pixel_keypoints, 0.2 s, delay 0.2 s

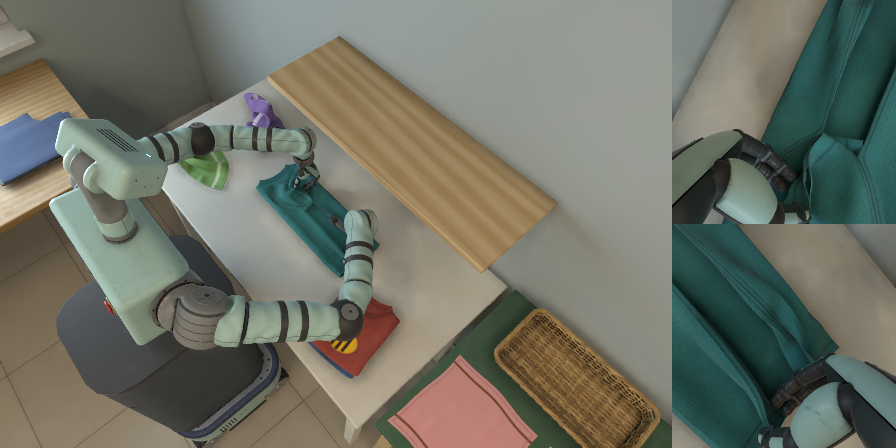R 40 107 1388, -44 74 50, 62 -16 77, 21, tips 13 22 104, 18 53 105, 4 57 105. L -113 -123 1517, -51 60 62, -78 -2 -63, 22, tips 13 -22 105, 18 -57 105, 3 -57 105. Base. Camera 1276, 0 -51 -86

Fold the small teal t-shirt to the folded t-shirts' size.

R529508493509553502519546504t500500500i500503500m500500500 L480402495459441501474440502t500501500i500500500m500500500 B500500500
